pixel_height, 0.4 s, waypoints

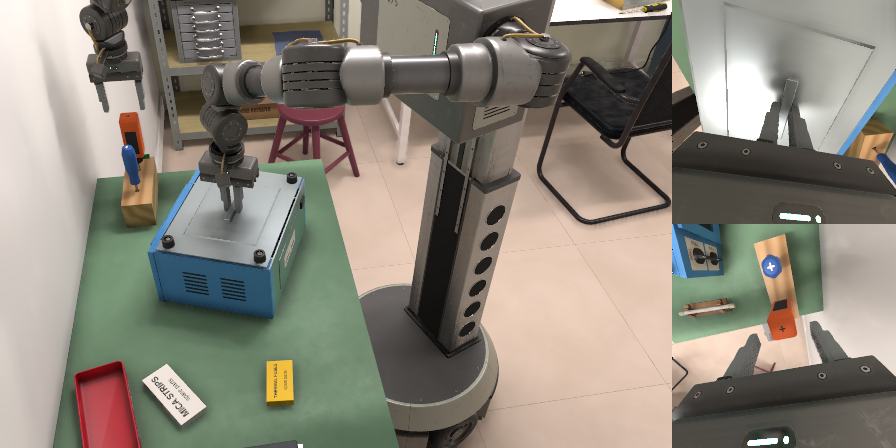R -473 782 1272, 0 100 0, -98 0 -17, 70. L -200 871 1025, 0 100 0, -98 0 20, 14. Base. Camera 1040, 1 67 74, 100 -2 0

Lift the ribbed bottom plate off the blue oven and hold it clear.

R123104258 L232200180500500500486
